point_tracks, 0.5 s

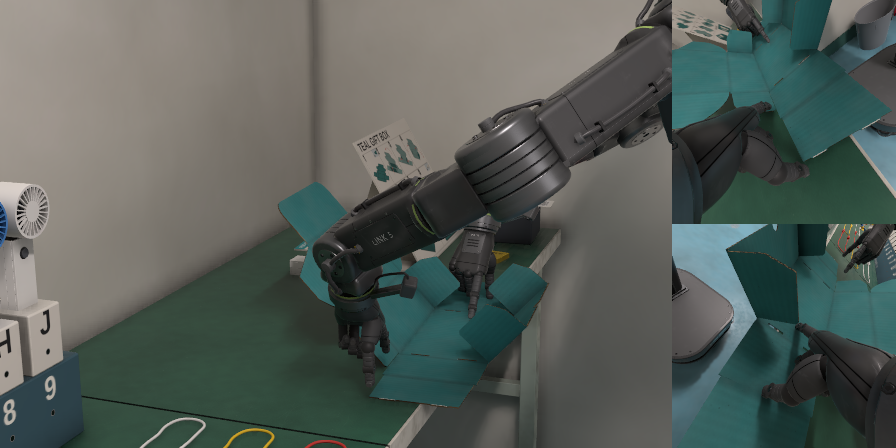R 246 128 1819, 13 88 45, -46 46 -76, 47, tips 19 17 105, 28 122 79, 4 30 61, -8 28 56, -17 28 52. L 43 200 1439, -3 100 6, -21 6 -98, 50, tips 20 -12 105, 22 -121 81, 4 -30 61, -7 -28 56, -16 -28 53. Base. Camera 1369, -1 -97 -24
0: (475.6, 236.4, 1.764)
1: (487.5, 288.7, 1.844)
2: (473.4, 308.9, 1.793)
3: (0.019, 0.017, 0.105)
4: (0.028, 0.122, 0.079)
5: (0.004, 0.030, 0.061)
6: (-0.008, 0.028, 0.056)
7: (-0.017, 0.028, 0.052)
10: (370.1, 283.1, 1.431)
11: (362.5, 377.4, 1.405)
12: (372.2, 367.3, 1.473)
13: (0.020, -0.012, 0.105)
14: (0.022, -0.121, 0.081)
15: (0.004, -0.030, 0.061)
16: (-0.007, -0.028, 0.056)
17: (-0.016, -0.028, 0.053)
base: (0.000, 0.000, 0.000)

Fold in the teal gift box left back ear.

0: (476.1, 239.7, 1.766)
1: (486.9, 293.0, 1.841)
2: (476.2, 309.2, 1.802)
3: (0.019, 0.019, 0.105)
4: (0.032, 0.113, 0.088)
6: (-0.008, 0.027, 0.057)
7: (-0.016, 0.028, 0.053)
10: (348.7, 287.9, 1.466)
11: (339.7, 379.9, 1.436)
12: (350.7, 371.1, 1.505)
16: (-0.008, -0.028, 0.056)
